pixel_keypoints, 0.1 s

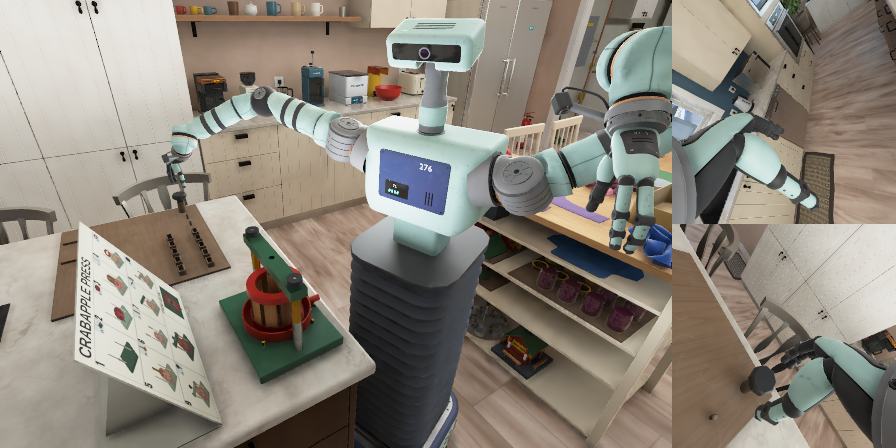R -564 -150 1296, 1 88 48, -75 -31 59, 64, tips 13 1 104, 18 77 105, 4 78 105. L 340 -2 457, -1 87 49, 26 -47 84, 81, tips 13 10 103, 18 -89 104, 3 -90 105. Base. Camera 644, 1 -87 -49

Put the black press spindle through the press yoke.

R335398524349450523335441523i500500500m500500500 L806354500753471500782527500 B500500500
